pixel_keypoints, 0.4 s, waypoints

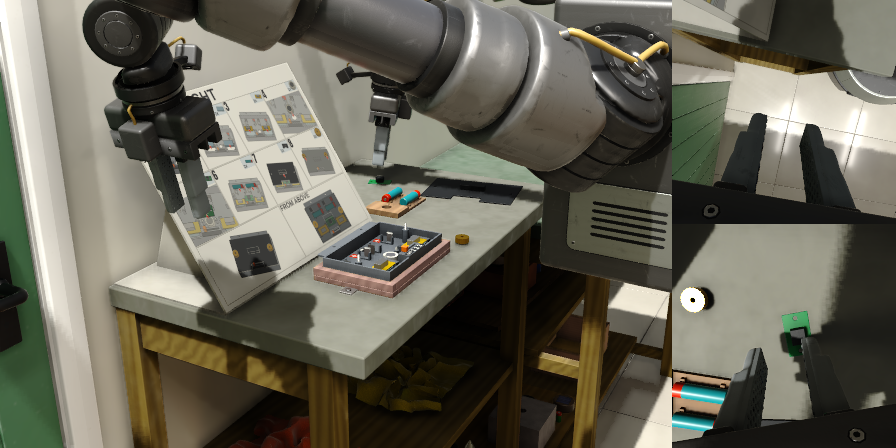R 80 -123 1541, -11 92 37, 17 -35 92, 28. L -162 -24 925, 16 82 55, 85 17 -51, 27. Base. Camera 486, -3 -94 -35

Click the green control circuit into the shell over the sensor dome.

R551298507540401507544390507 L320318500 B500500500
